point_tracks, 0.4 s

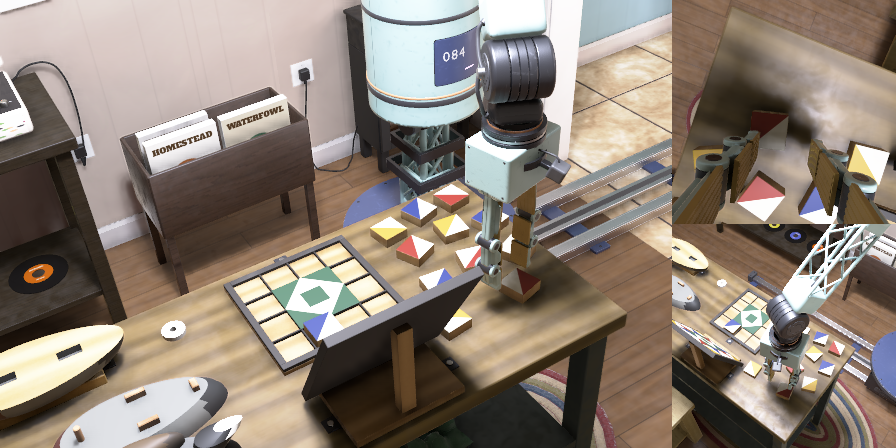R 269 60 1319, 8 79 61, -73 46 -50, 60. Camera 944, -9 -79 -61
0: (508.8, 200.0, 1.246)
1: (521.1, 249.2, 1.339)
2: (489.1, 273.6, 1.299)

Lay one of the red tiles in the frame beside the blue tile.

0: (523.1, 201.3, 1.253)
1: (534.7, 249.5, 1.347)
2: (504.1, 274.6, 1.306)
